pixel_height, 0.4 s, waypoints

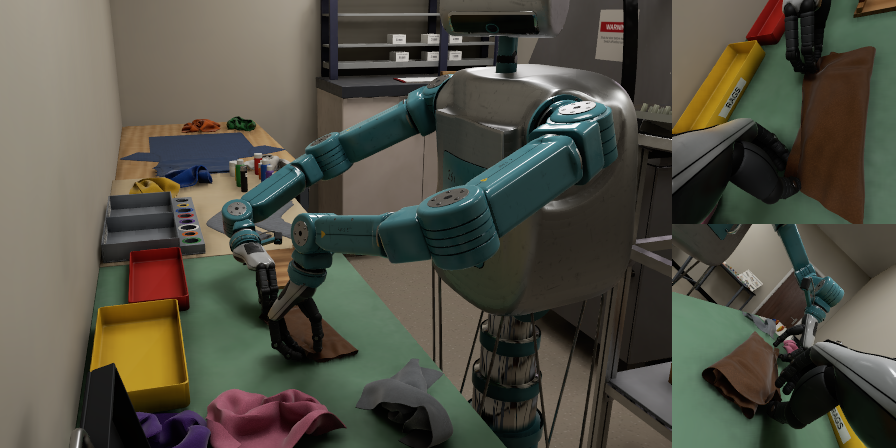R -138 562 1210, 15 91 -40, 32 -42 -85, 21, tips 15 29 124, 21 65 125, 4 65 125. L -52 564 1043, 37 93 -6, 92 -38 -14, 20, tips 15 -29 124, 21 -65 125, 4 -65 125. Base. Camera 589, 0 31 95, 100 0 0

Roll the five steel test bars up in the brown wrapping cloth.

R266293050502506500508t500495500i500504500m500504500 L303335049500498502508t500505500i500496500m500495500 B500500500
